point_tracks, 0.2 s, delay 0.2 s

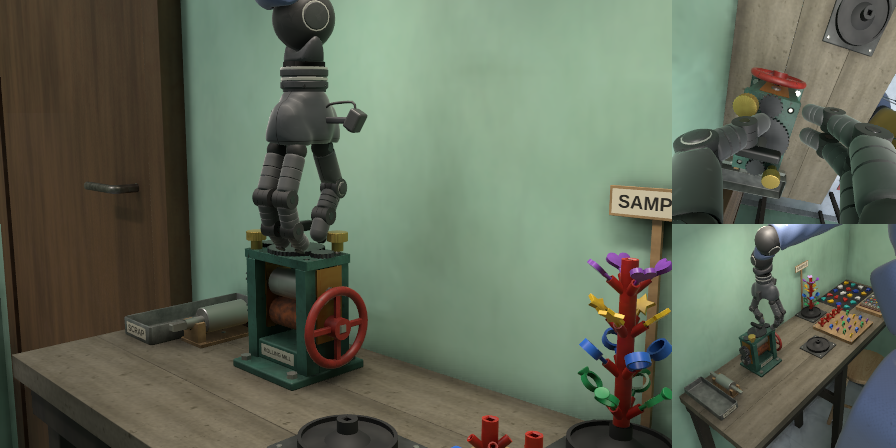R -38 9 935, 0 99 16, -58 14 -81, 35, tips 0 -27 175, 15 30 178, -15 30 178. Camera 1172, -1 -99 -15
0: (303.9, 135.6, 0.915)
1: (317.8, 226.7, 0.957)
2: (291.7, 232.9, 0.913)
3: (0.000, -0.027, 0.175)
4: (0.015, 0.030, 0.178)
5: (-0.015, 0.030, 0.178)

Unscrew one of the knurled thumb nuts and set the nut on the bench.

0: (313.1, 135.8, 0.903)
1: (328.5, 227.7, 0.948)
2: (299.1, 234.8, 0.898)
3: (0.000, -0.034, 0.177)
4: (0.015, 0.030, 0.179)
